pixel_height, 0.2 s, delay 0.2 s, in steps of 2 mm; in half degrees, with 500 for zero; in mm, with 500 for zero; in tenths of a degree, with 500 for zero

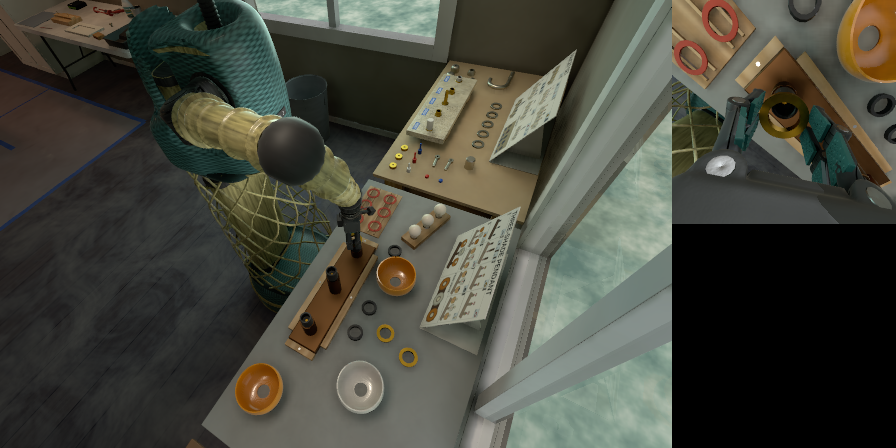R -33 1010 693, 1 100 -1, 2 -1 -100, 57. Base. Camera 1144, -8 80 60, 100 10 0

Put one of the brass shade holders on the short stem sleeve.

R354238065500500500490 B500500500
